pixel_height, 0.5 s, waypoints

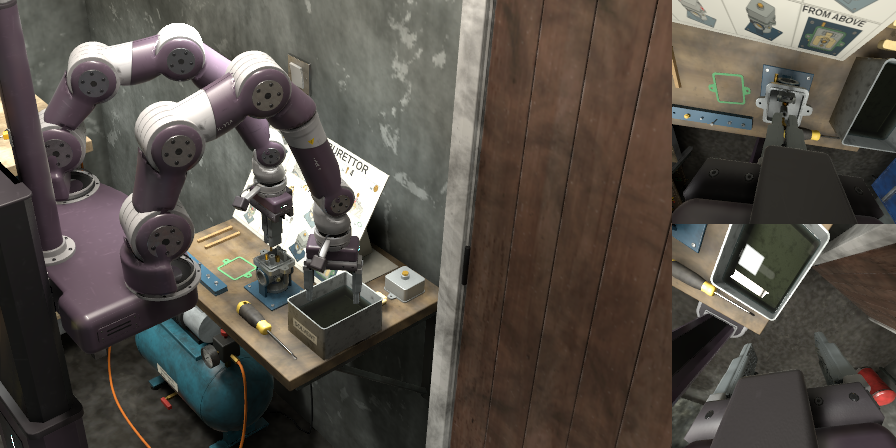R -2 1071 1380, 1 100 0, 99 -1 -10, 79. L -134 1110 1623, 0 100 1, 63 0 -78, 7. Base. Camera 1255, 0 55 83, 100 0 0

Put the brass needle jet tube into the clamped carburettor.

R332292184 L272240140500500500493 B500500500
